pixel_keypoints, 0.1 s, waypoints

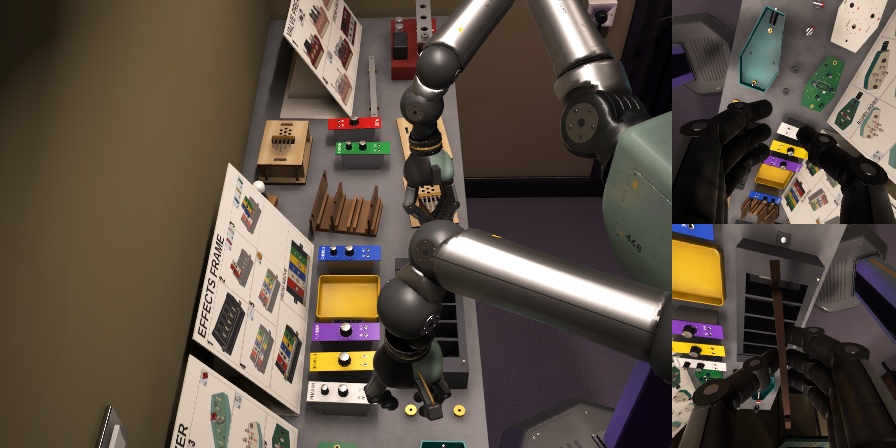R 185 -9 1444, 14 86 48, 97 -22 11, 0, tips 0 -11 144, 23 7 146, 0 7 146, -23 6 147. L 100 249 1081, 6 64 76, -97 22 -12, 22, tips 0 21 145, 23 -19 147, 0 -19 147, -23 -19 147. Base. Camera 1304, -6 -67 -74

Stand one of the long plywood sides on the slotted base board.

R592382540591463543601460543t500529482i500484492m500484492r500483491 L569691501555763499581753498t500500499i500501499m500500500r500500500 B500500500
